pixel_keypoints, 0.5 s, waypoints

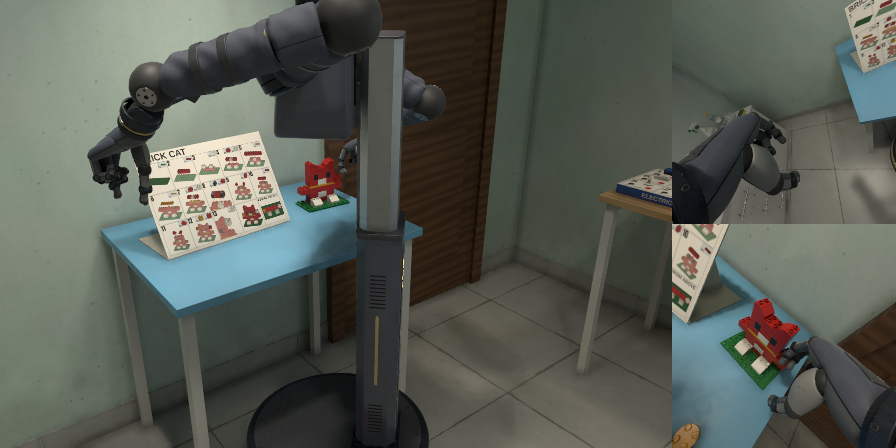R 52 -175 1983, -11 96 24, -80 -23 56, 49, tips 15 15 124, 23 78 125, 6 79 125, -10 40 66, -21 39 59. L -358 -52 1028, 1 92 39, 88 18 -45, 31, tips 15 -15 124, 15 -78 125, 6 -43 74, -10 -40 66, -21 -40 59. Base. Camera 722, -1 -92 -39

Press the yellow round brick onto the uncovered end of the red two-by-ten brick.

R522388473534444479509443463t500500500i500501500m500501500r500501500l500500500 L285353500304457502285450499t500500500i500500500m500500500r500500500l500500500 B500500500
